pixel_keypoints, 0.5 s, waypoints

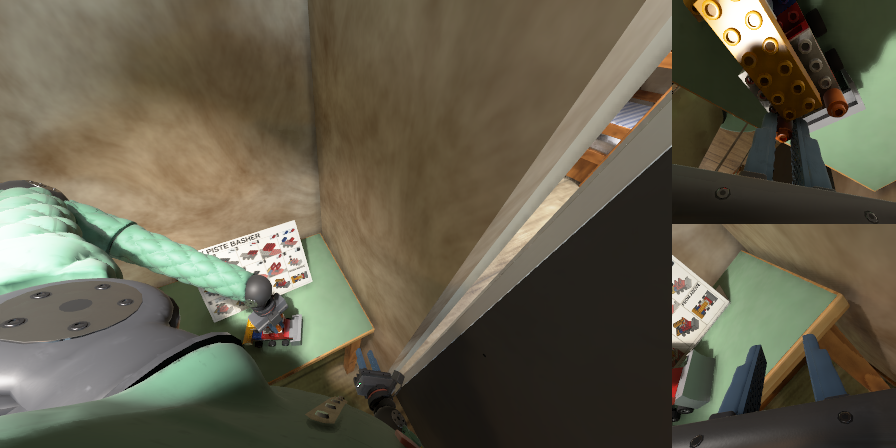R 96 437 751, -18 -37 91, 89 33 31, 35. L -199 351 765, 14 78 61, 67 -53 52, 14. Base. Head 25 45. Camera 915, 0 -70 -71

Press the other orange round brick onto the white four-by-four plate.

R540748499521691500534694500 L431625508444650503439656512 B500500500 E499500
